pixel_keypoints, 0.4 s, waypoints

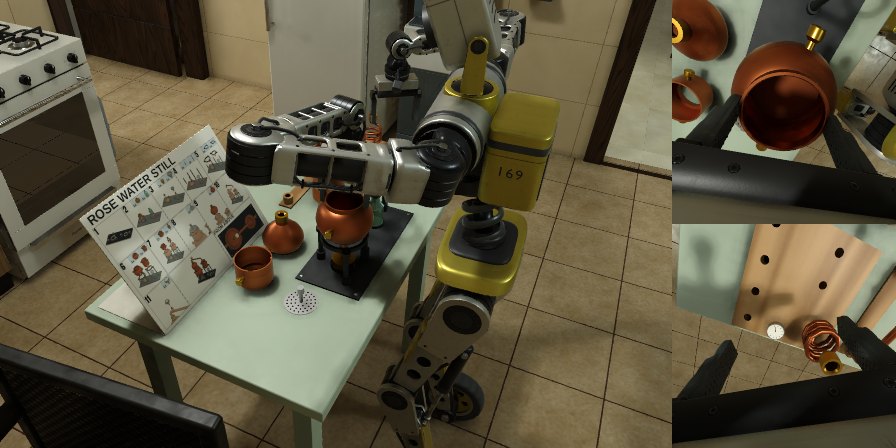R 164 -301 1628, 0 78 62, -99 9 -12, 108. L 19 -57 1268, 0 78 62, 97 16 -20, 87. Base. Camera 945, 0 -78 -62

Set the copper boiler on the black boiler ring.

R559280500 L508394504528469504487459503 B500500500
